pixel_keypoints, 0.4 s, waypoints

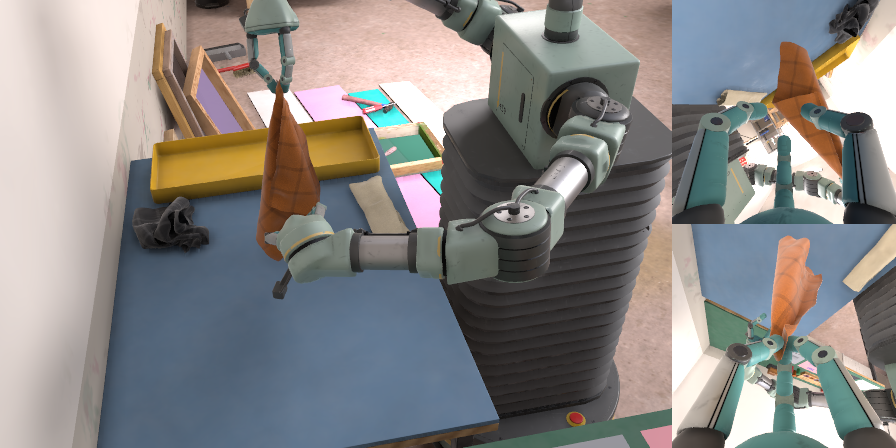R -100 -251 1222, 12 96 24, 99 -14 9, 0, tips 0 -9 148, 6 6 149, -4 3 147. L -59 19 1202, -11 -9 99, -99 2 -11, 45, tips 0 30 146, 26 -15 147, -26 -15 147. Base. Camera 961, -5 -78 -62

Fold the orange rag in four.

R434187501433292500454288501t500519489i476485482m520487484 L471538507447522505486514505t500500500i500499499m500500500 B500500500
